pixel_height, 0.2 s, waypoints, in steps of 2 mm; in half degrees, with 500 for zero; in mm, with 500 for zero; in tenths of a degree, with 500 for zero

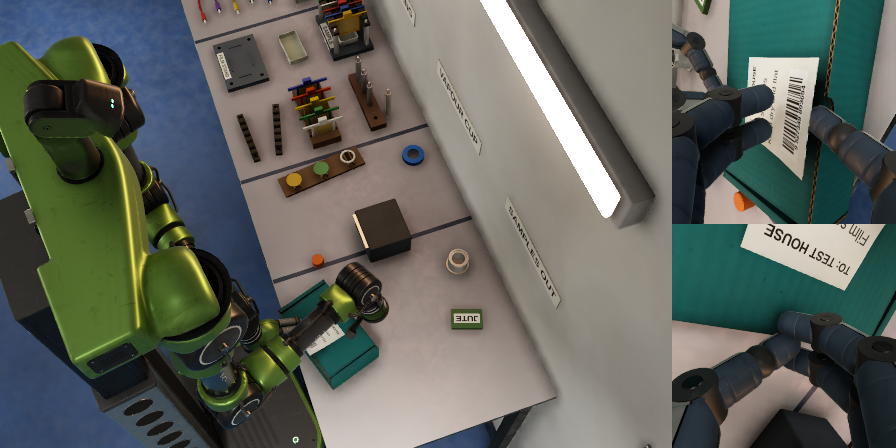R -55 1767 699, -37 89 27, -82 -45 36, 0, tips 0 1 142, 12 5 145, -12 4 145. L -164 1747 625, 75 64 17, -54 74 -39, 20, tips 0 22 146, 12 -15 147, -12 -14 147. Base. Camera 2707, -4 88 47, 100 5 0

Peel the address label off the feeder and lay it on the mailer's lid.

R349311466500500499500t500495502i500498501m500502501 L302338480500500499499t500498499i500500500m500500500 B500500500
